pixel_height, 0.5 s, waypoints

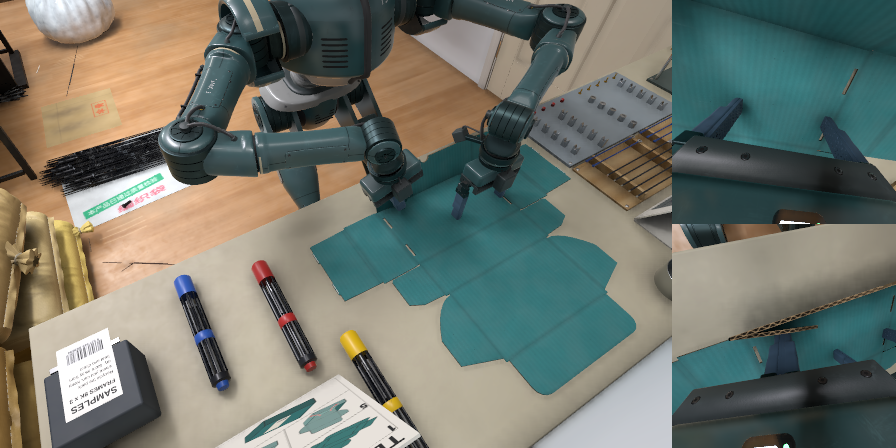R 123 641 541, 27 95 15, 82 -31 48, 0. L 295 652 553, 1 100 -1, 87 0 50, 110. Base. Camera 666, -1 80 61, 100 1 0

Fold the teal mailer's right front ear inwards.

R403207043497500506515 L474204000504503499501 B500500500
